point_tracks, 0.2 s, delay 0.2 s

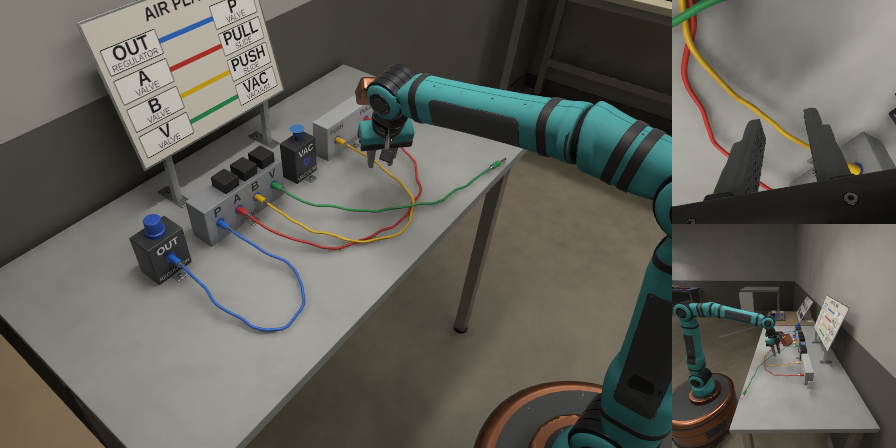R 101 -144 1229, -5 48 87, -99 11 -11, 33. Camera 1697, -1 -72 -69
0: (386.1, 125.7, 1.124)
1: (390.8, 158.5, 1.232)
2: (367.8, 160.8, 1.226)

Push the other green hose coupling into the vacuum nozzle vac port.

0: (430.4, 120.8, 1.151)
1: (437.7, 155.5, 1.252)
2: (414.7, 153.1, 1.260)
